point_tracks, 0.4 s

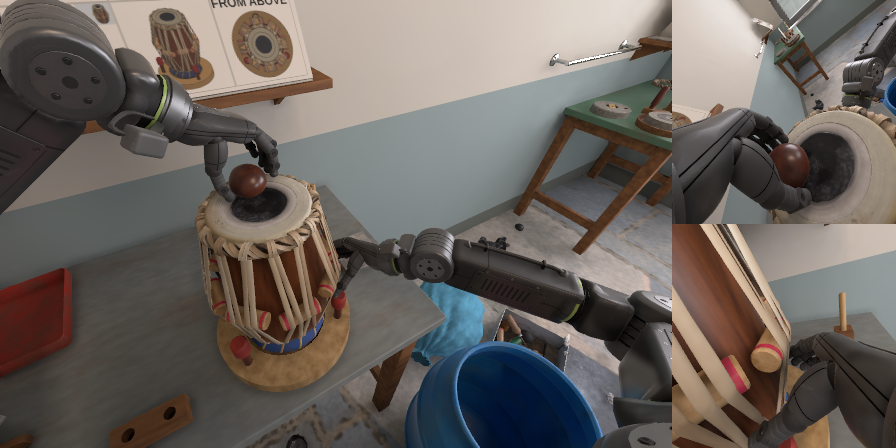R -19 92 548, -76 62 17, -37 -64 67, 81, tips 13 -11 103, 18 89 104, 3 90 105, -10 90 102, -24 88 85. L -115 -59 385, 9 66 74, -71 57 -42, 55, tips 13 -5 104, 18 -73 105, 3 -73 105, -10 -73 102, -23 -73 92. Base. Head -14 43. Camera 1289, 0 -73 -68
0: (374.3, 232.5, 0.528)
1: (335.1, 291.9, 0.514)
2: (316.7, 252.5, 0.582)
3: (0.013, -0.011, 0.103)
4: (0.018, 0.089, 0.104)
5: (0.003, 0.090, 0.105)
6: (-0.010, 0.090, 0.102)
7: (-0.024, 0.088, 0.085)
10: (213.1, 90.3, 0.296)
11: (225.6, 194.4, 0.369)
12: (271.9, 166.2, 0.401)
13: (0.013, -0.005, 0.104)
14: (0.018, -0.073, 0.105)
15: (0.003, -0.073, 0.105)
16: (-0.010, -0.073, 0.102)
17: (-0.023, -0.073, 0.092)
base: (0.000, 0.000, 0.000)
head: (-0.245, 0.748)

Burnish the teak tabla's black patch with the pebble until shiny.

0: (374.2, 232.5, 0.528)
1: (334.9, 291.9, 0.514)
2: (316.6, 252.6, 0.582)
5: (0.003, 0.089, 0.106)
7: (-0.024, 0.088, 0.086)
10: (211.0, 87.2, 0.293)
11: (224.0, 192.6, 0.367)
12: (270.7, 164.5, 0.398)
15: (0.004, -0.073, 0.105)
16: (-0.010, -0.074, 0.102)
